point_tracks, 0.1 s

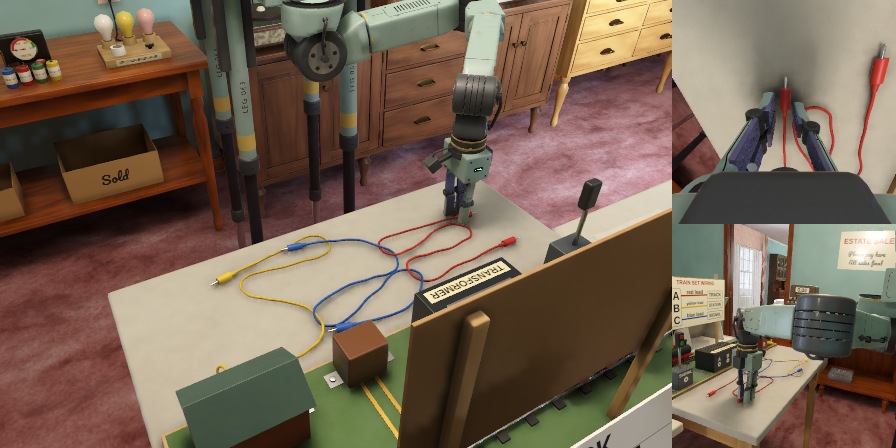R 245 -27 1066, 3 79 61, 34 57 -75, 23. Base. Camera 650, -1 -79 -61
0: (465.1, 157.5, 0.992)
1: (452.7, 203.7, 1.082)
2: (463.7, 215.5, 1.050)
base: (0.000, 0.000, 0.000)

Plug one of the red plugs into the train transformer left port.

0: (464.8, 159.3, 0.995)
1: (455.3, 208.3, 1.076)
2: (460.4, 213.8, 1.061)
